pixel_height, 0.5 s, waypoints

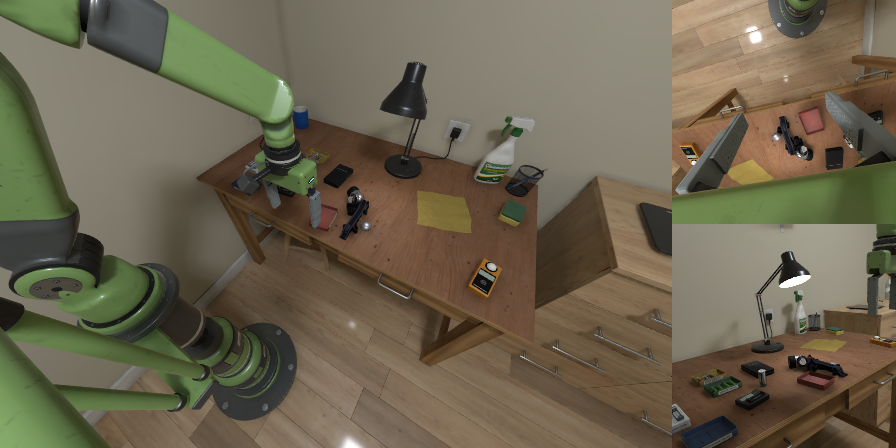R -93 376 348, 0 100 0, -86 0 51, 104. Camera 631, 0 77 64, 100 0 0

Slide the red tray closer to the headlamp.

R300206242501504499491
